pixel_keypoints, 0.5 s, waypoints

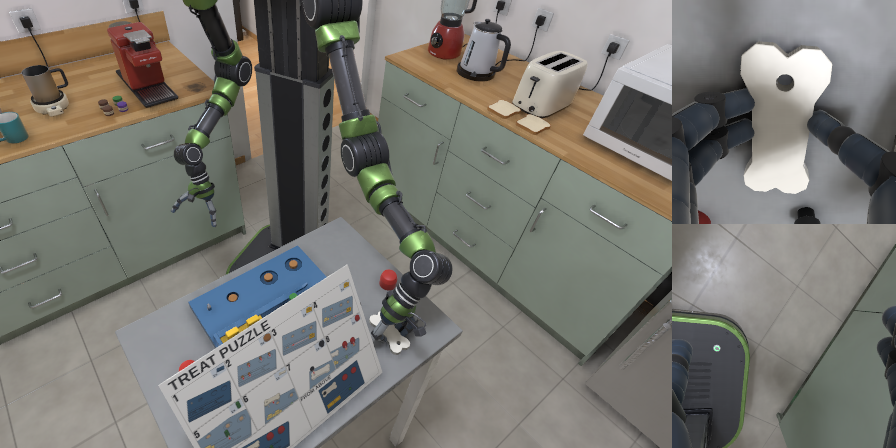R -512 -31 1556, -37 78 51, -92 -38 -9, 126, tips 0 -75 146, 12 74 147, -12 74 147. L 141 278 1085, -4 70 71, -86 34 -38, 35, tips 0 25 144, 12 -27 146, -12 -27 146. Base. Camera 1826, 4 -70 -71

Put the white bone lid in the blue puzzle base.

R366445500378497500340474500t500500500i500500500m500500500 L554593498544644496557635489t500485495i500516496m500515496 B500500500
